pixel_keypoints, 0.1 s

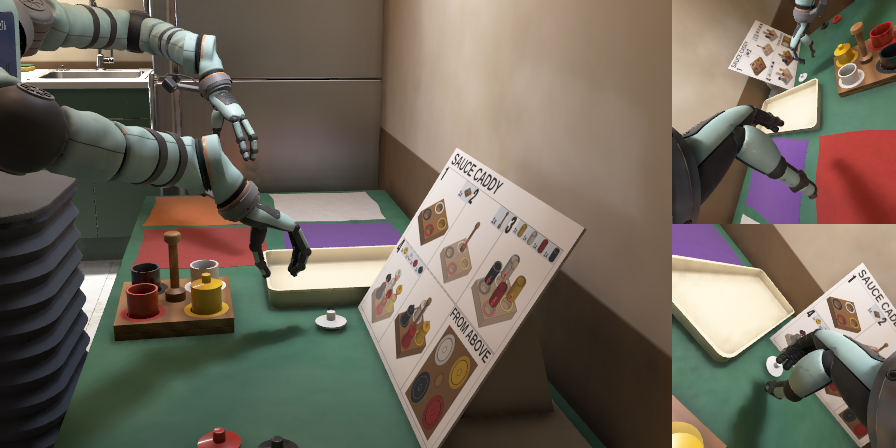R -86 68 1107, 5 95 32, 96 -13 25, 27, tips 12 20 104, 18 59 105, 3 60 105. L -201 -138 1402, -1 96 29, -75 -20 63, 81, tips 13 10 103, 18 -89 104, 3 -89 105. Base. Camera 483, 1 -96 -29

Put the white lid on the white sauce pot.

R462459502452576501485569501t500499500i500500500m500501500 L393297500t500500500 B500500500
